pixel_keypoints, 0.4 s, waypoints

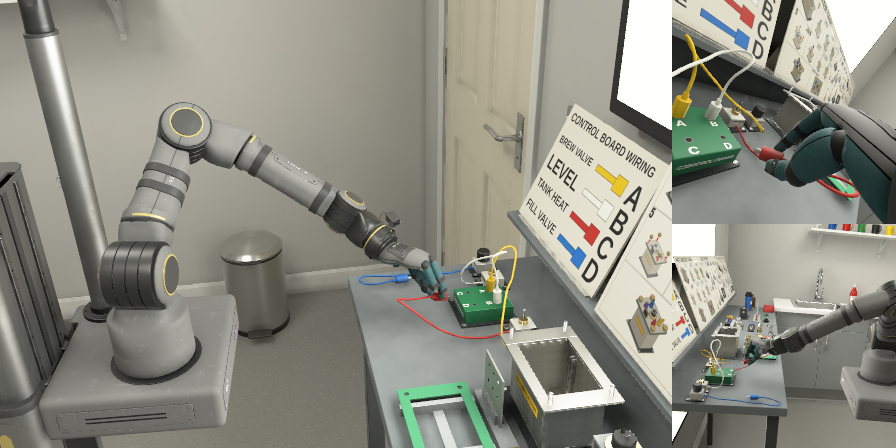R 174 120 1194, 51 83 23, 52 -8 -85, 3, tips 13 29 104, 14 51 105, 6 38 53. Base. Camera 718, -6 -89 -45

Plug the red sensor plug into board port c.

R569495532599585509607579519t501510497i501490496m500500500 B500500500
